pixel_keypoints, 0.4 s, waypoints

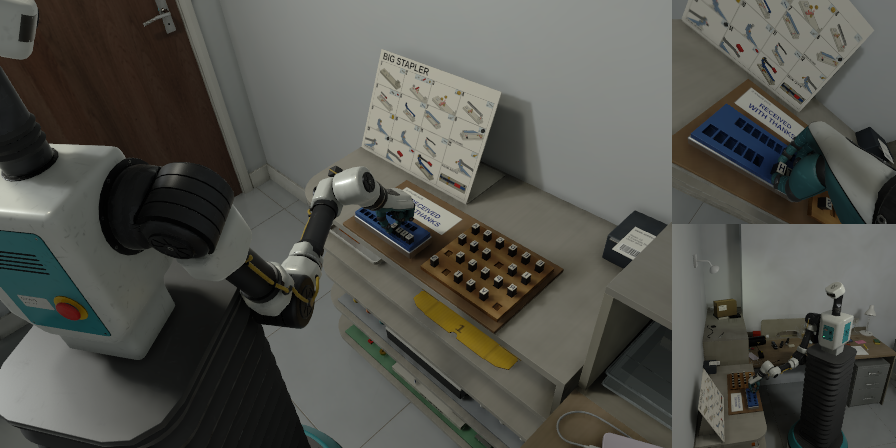R 143 2 1310, 15 73 67, 78 -51 37, 6, tips 15 30 124, 16 58 125, 7 43 70, -10 41 62, -22 39 56. Base. Camera 965, -15 -73 -67

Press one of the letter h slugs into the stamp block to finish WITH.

R553448504554507505560502503t501514496i502487496m500500497r500500497l501501498 B500500500
